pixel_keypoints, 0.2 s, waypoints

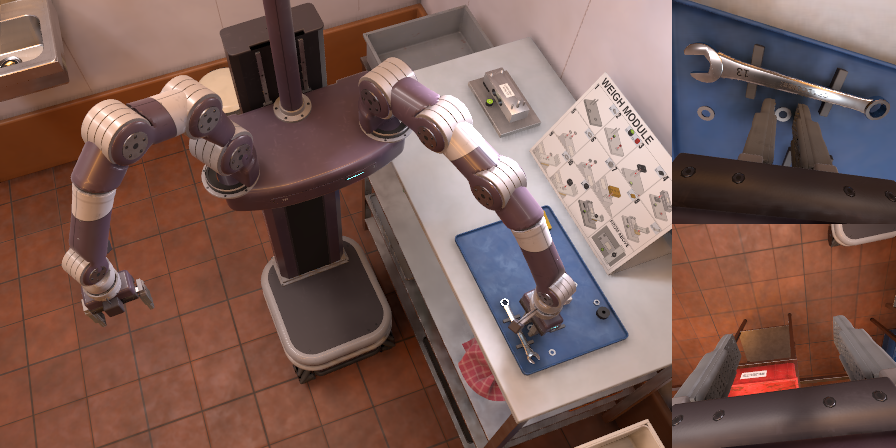R -451 185 1363, 4 50 87, 93 -34 15, 94. L 474 248 1544, 3 49 87, -41 -79 46, 20. Base. Camera 1496, -4 -50 -87

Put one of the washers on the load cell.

R271593500264641500316613500 L705622500687641500698660501 B500500500
